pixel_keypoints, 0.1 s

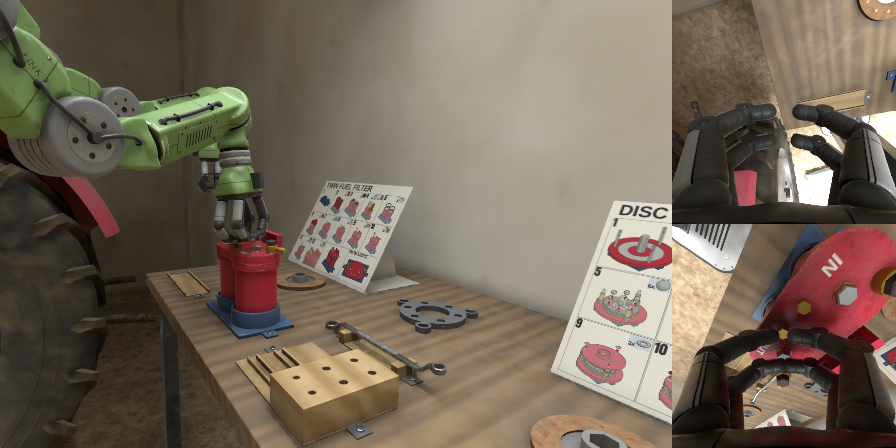R -175 39 779, 11 99 9, 33 -13 94, 7, tips 18 -12 131, 18 11 130, -18 6 129, -18 -5 129. L -369 -95 1181, -2 99 13, 33 13 -93, 15, tips 19 15 131, 18 -16 131, -18 -15 131, -18 16 131. Base. Camera 1109, 2 -99 -14

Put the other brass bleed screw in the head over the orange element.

R403438498403531497412529482t501505497i500491494m500494496r500506496 L375390500376451496375450503t500500500i500500500m500501500r500500500 B500500500
